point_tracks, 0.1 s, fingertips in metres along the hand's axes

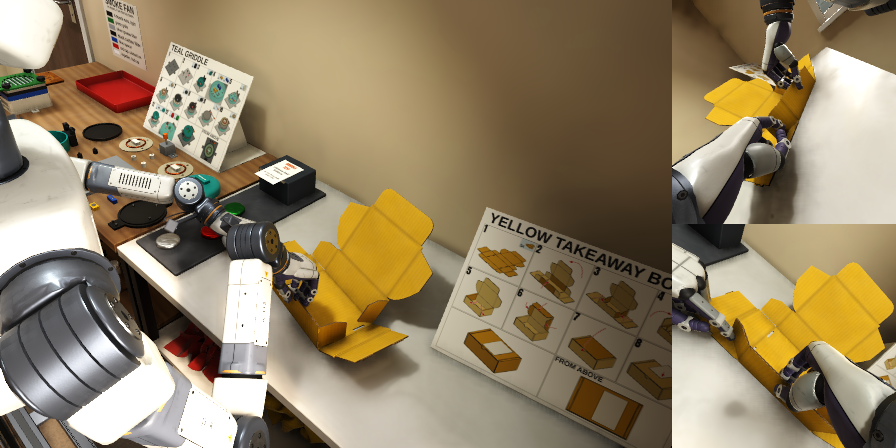R -93 148 1023, -9 82 57, 71 -35 61, 0, tips 16 41 123, 20 53 126, 5 51 124, -12 48 121, -28 49 109. L -197 100 1161, 31 86 41, -85 6 52, 0, tips 33 -78 95, 30 -109 121, 5 -40 64, -10 -38 59, -22 -38 55. Base. Camera 1575, 6 -81 -59
0: (292.1, 249.0, 0.954)
1: (286.1, 296.8, 1.016)
2: (293.5, 292.6, 1.029)
3 thumb: (0.016, 0.041, 0.123)
4 index: (0.020, 0.053, 0.126)
5 middle: (0.005, 0.051, 0.124)
6 ring: (-0.012, 0.048, 0.121)
7 little: (-0.028, 0.049, 0.109)
10: (230.9, 221.8, 1.112)
11: (248.0, 265.7, 1.166)
12: (254.5, 265.5, 1.156)
13 thumb: (0.033, -0.078, 0.095)
14 index: (0.030, -0.109, 0.121)
15 middle: (0.005, -0.040, 0.064)
16 ring: (-0.010, -0.038, 0.059)
17 little: (-0.022, -0.038, 0.055)
base: (0.000, 0.000, 0.000)

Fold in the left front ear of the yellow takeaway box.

0: (292.3, 249.8, 0.956)
1: (286.3, 297.7, 1.017)
2: (293.7, 293.5, 1.030)
3 thumb: (0.017, 0.070, 0.108)
4 index: (0.019, 0.033, 0.116)
5 middle: (0.005, 0.046, 0.121)
6 ring: (-0.012, 0.043, 0.119)
10: (247.5, 222.6, 1.115)
11: (262.9, 267.1, 1.167)
12: (269.2, 267.4, 1.155)
14 index: (0.029, -0.109, 0.122)
